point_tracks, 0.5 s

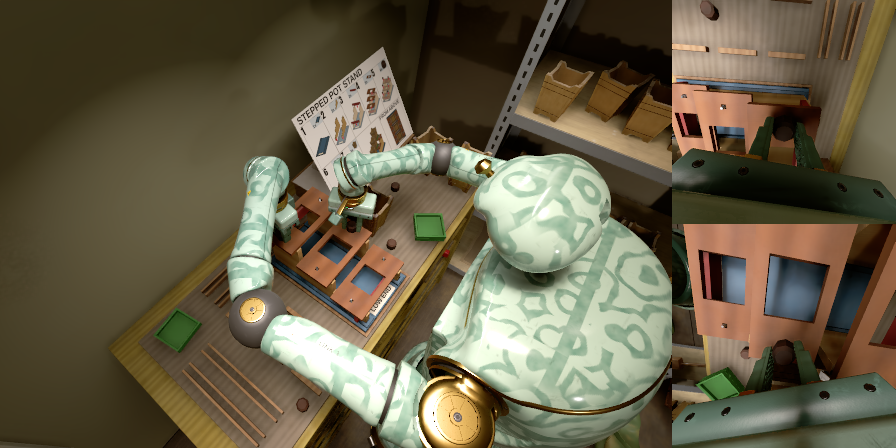R 42 4 951, 3 58 82, -97 -20 17, 28. L -136 22 888, 3 58 82, -69 -58 43, 28. Base. Camera 1739, -3 -57 -82
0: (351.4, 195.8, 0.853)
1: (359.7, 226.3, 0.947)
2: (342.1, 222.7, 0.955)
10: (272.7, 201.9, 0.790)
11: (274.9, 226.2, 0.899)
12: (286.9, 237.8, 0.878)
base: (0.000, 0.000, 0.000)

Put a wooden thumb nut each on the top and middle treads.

0: (352.5, 195.2, 0.853)
1: (355.5, 224.6, 0.950)
2: (348.2, 223.1, 0.953)
10: (272.7, 202.2, 0.791)
11: (282.5, 228.9, 0.895)
12: (279.1, 235.2, 0.884)
